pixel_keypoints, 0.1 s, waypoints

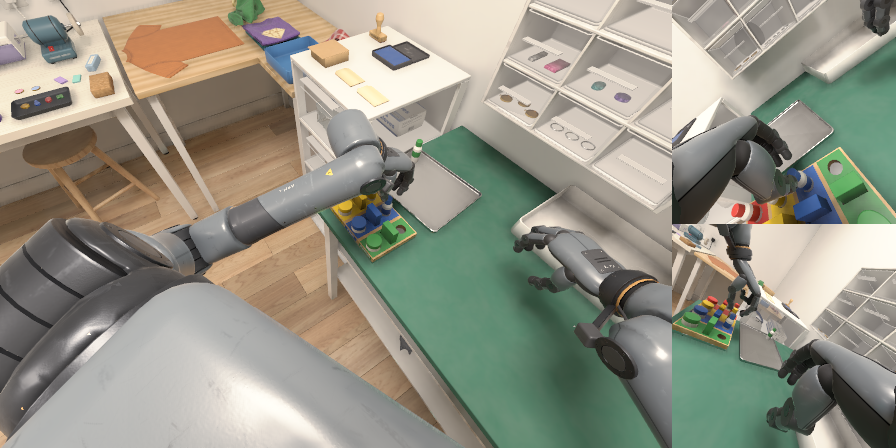R 355 72 524, -5 27 96, -13 -96 26, 44, tips 17 17 124, 26 77 125, 6 77 125, -15 77 121. L 127 -73 655, 3 56 83, -81 49 -31, 22, tips 16 -28 124, 25 -66 124, 6 -66 124, -13 -40 66. Base. Camera 610, 0 -56 -83

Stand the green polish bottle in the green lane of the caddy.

R749540502697583502687531502t500500500i500498500m500500500r500498500 L564386510548453507564439510t500503500i500497500m500498500r500500499 B500500500
